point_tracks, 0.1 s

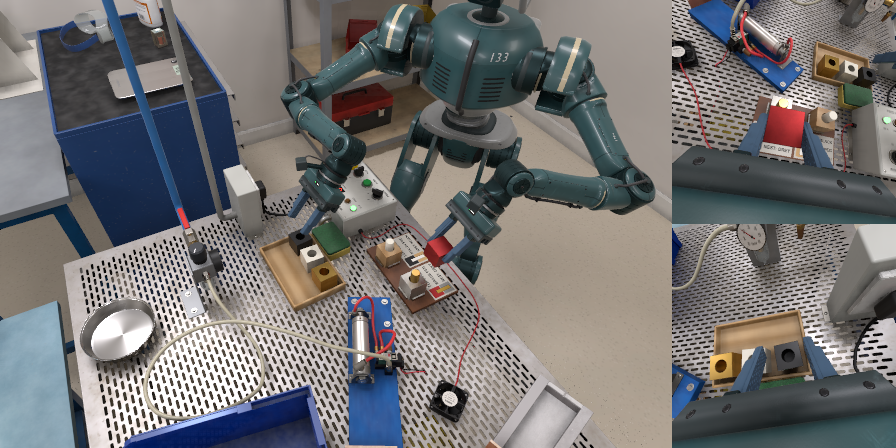R -86 -7 1091, -55 76 33, -52 -63 58, 53. L 228 54 996, -62 70 36, -47 -70 55, 44. Base. Camera 892, 1 -68 -73
0: (326.4, 180.1, 1.050)
1: (306.4, 229.9, 1.070)
2: (291.8, 210.8, 1.111)
10: (480.5, 208.5, 0.953)
11: (431.5, 237.1, 1.013)
12: (448.9, 258.5, 0.978)
base: (0.000, 0.000, 0.000)

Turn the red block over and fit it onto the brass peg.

0: (326.5, 180.0, 1.050)
1: (306.4, 229.9, 1.070)
2: (291.8, 210.8, 1.111)
10: (479.8, 206.9, 0.957)
11: (434.7, 239.9, 1.016)
12: (449.8, 256.8, 0.983)
